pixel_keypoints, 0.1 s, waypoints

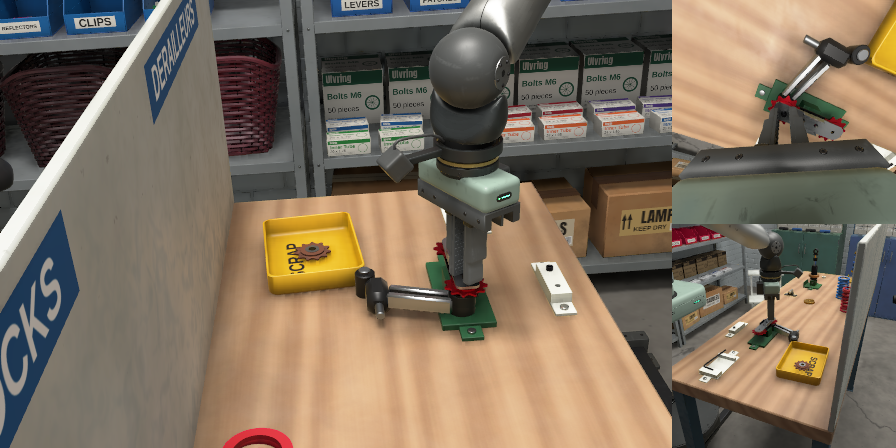R 141 47 914, 6 89 46, -52 -36 77, 14. Camera 529, -6 -89 -46

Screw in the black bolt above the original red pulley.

R629414500640575498616554502
